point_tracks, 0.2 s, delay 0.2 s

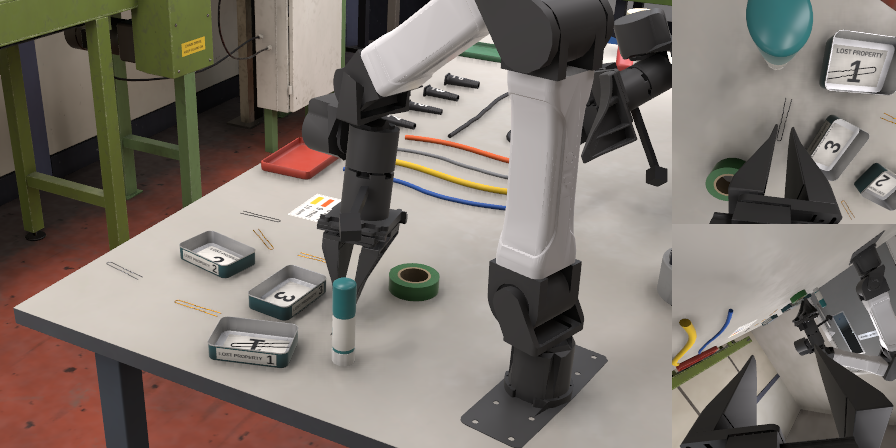R 328 -95 1275, -83 45 -33, 40 7 -92, 75. L 11 84 1050, -10 94 31, -95 -19 25, 17. Camera 1413, 1 -90 -44
0: (632.1, 119.5, 1.315)
1: (548.9, 154.8, 1.319)
2: (592.0, 154.9, 1.232)
10: (356.0, 196.7, 1.012)
11: (329.2, 292.9, 1.054)
12: (359.9, 299.6, 1.045)

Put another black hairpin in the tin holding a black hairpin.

10: (351.7, 207.6, 1.018)
11: (328.4, 304.6, 1.058)
12: (358.7, 310.5, 1.047)
